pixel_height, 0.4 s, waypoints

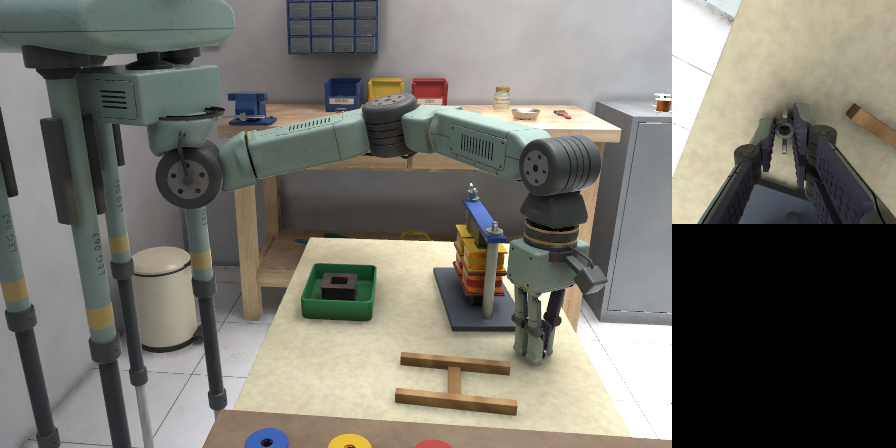R 265 408 659, 0 100 0, -93 0 -37, 15. Base. Camera 429, 0 33 94, 100 1 0

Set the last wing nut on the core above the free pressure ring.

R529241156500500500493 B500500500
